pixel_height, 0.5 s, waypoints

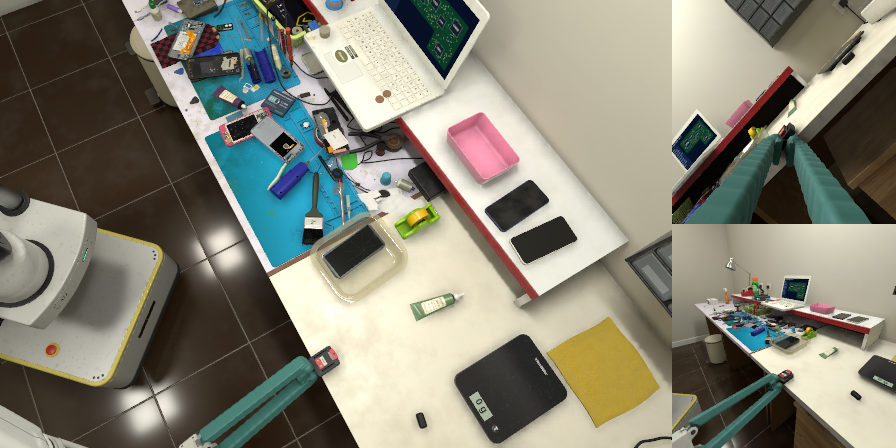R -62 1174 80, 78 6 63, 32 81 -48, 7. Camera 1179, 1 93 36, 100 -1 0

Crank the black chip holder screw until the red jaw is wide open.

R303373002426500452493
